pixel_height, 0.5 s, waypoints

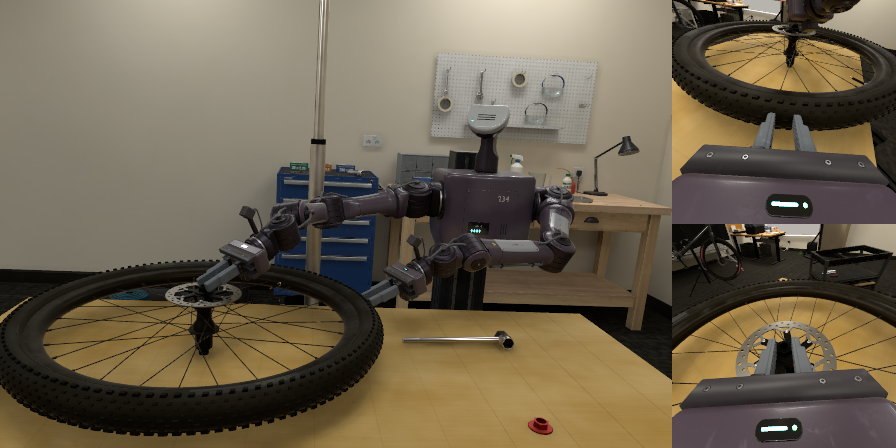R -244 339 1011, -67 40 -63, -69 -1 73, 21. L 102 403 1148, -84 37 -39, -42 0 91, 25. Camera 491, 1 20 98, 100 -5 0

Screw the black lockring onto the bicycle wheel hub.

R208282152499544499510 L369298088500500500501
